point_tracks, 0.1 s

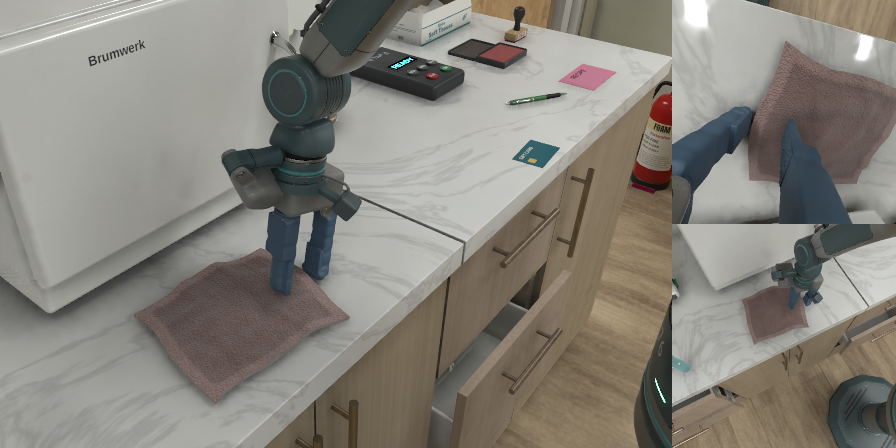R -65 71 848, -14 88 45, -73 22 -65, 41. Camera 557, 0 -82 -57
0: (293.6, 192.7, 0.794)
1: (301.8, 272.8, 0.868)
2: (263.8, 285.9, 0.828)

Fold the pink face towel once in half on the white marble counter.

0: (295.3, 195.4, 0.798)
1: (299.3, 276.5, 0.867)
2: (267.4, 287.1, 0.833)
